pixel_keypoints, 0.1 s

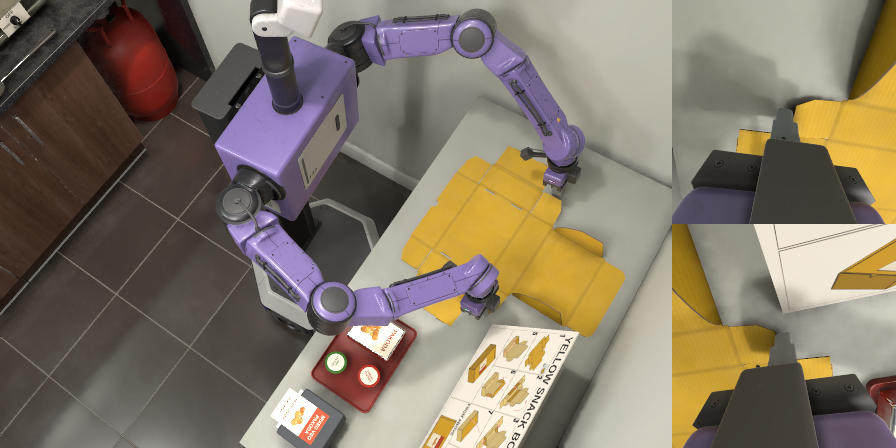R 358 215 1517, 24 50 83, -58 76 -29, 0. L 590 -89 1629, 24 50 83, -58 76 -28, 0. Base. Camera 1531, -8 -40 -91

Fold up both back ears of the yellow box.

R639603509643628509639637509 L722412510717457508722445510
